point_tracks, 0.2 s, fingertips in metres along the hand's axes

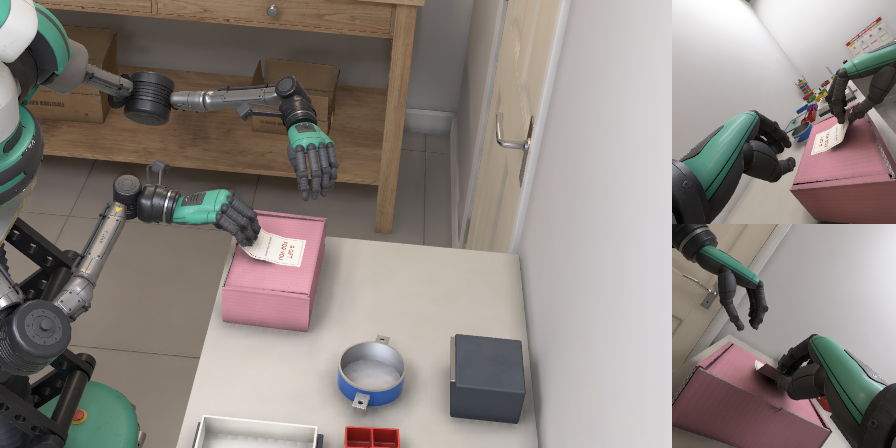R -153 16 1787, 68 62 40, 72 -47 -51, 0, tips 15 43 123, 21 55 124, 4 56 123, -13 52 121, -28 54 109. L -53 -57 1838, 10 99 -2, -22 4 97, 14, tips 15 -32 125, 21 -61 125, 4 -61 125, -13 -62 122, -27 -64 109. Base. Camera 2095, 6 -79 -61
0: (199.2, 189.3, 1.739)
1: (244.8, 234.7, 1.792)
2: (252.5, 229.5, 1.782)
3 thumb: (0.015, 0.043, 0.123)
4 index: (0.021, 0.055, 0.124)
5 middle: (0.004, 0.056, 0.123)
6 ring: (-0.013, 0.052, 0.121)
7 little: (-0.028, 0.054, 0.109)
10: (298.9, 126.3, 1.840)
11: (304.0, 192.3, 1.855)
12: (307.6, 190.9, 1.821)
13 thumb: (0.015, -0.032, 0.125)
14 index: (0.021, -0.061, 0.125)
15 middle: (0.004, -0.061, 0.125)
16 ring: (-0.013, -0.062, 0.122)
17 little: (-0.027, -0.064, 0.109)
base: (0.000, 0.000, 0.000)

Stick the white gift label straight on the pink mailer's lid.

0: (199.5, 189.6, 1.739)
1: (245.0, 235.0, 1.792)
2: (252.7, 229.8, 1.782)
3 thumb: (0.015, 0.047, 0.122)
4 index: (0.020, 0.050, 0.123)
5 middle: (0.004, 0.053, 0.122)
10: (299.0, 126.3, 1.840)
11: (304.0, 192.2, 1.855)
12: (307.7, 190.9, 1.821)
15 middle: (0.004, -0.062, 0.126)
